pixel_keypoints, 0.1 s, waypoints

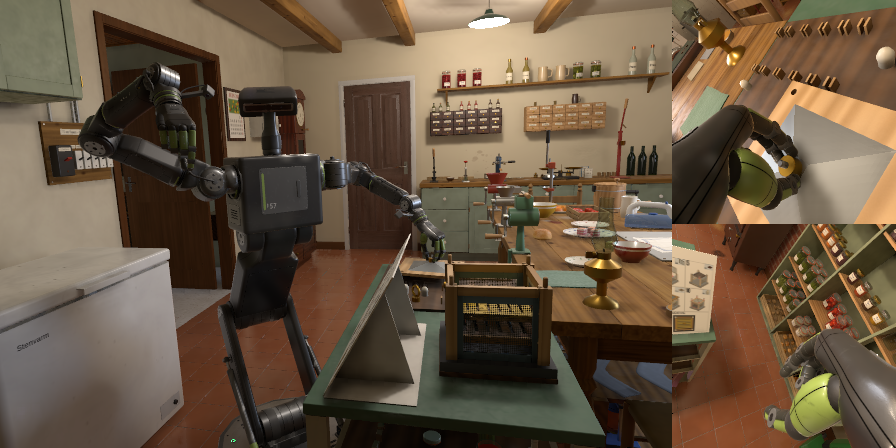R -332 -133 1009, 4 98 17, 52 12 -85, 22, tips 15 21 124, 15 72 125, 6 43 74, -10 40 66, -21 39 60. L 358 127 1685, 4 98 17, -71 -9 70, 17, tips 15 -30 124, 25 -61 126, 6 -62 125, -10 -40 58, -21 -41 53. Base. Camera 514, -4 -98 -17

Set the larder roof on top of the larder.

R345328499349410497353410502t500500500i500500500m500500500r500500500l500500500 L594469488592517485597518491t502483495i498510497m500507497r499499499l500499498 B500500500
